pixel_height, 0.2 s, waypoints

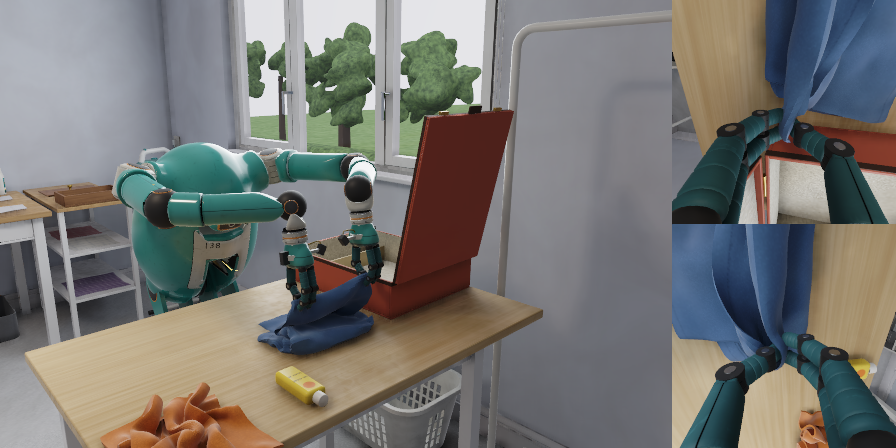R -86 511 1245, 9 99 -11, 65 -14 -74, 0, tips 0 -6 146, 12 5 148, -12 5 147. L 76 497 1372, 10 99 -11, -65 14 75, 0, tips 0 8 146, 12 -6 147, -12 -6 147. Base. Camera 624, 0 25 97, 100 1 0

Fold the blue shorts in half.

R300312083500500500500t500529481i500475486m500476486 L365290088500500500500t500469481i500525486m500523487 B500500500
